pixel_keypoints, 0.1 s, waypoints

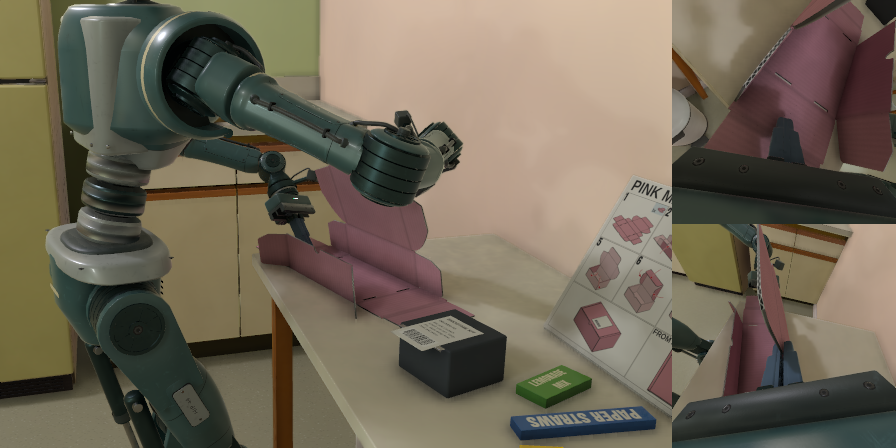R 104 -68 1429, -31 29 91, 79 -46 42, 2. L -66 46 1705, 40 86 -33, -60 -3 -80, 0. Base. Camera 1320, 1 -96 -28

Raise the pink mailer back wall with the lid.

R597403516563444512570440511 L447455504465520503471522507 B500500500
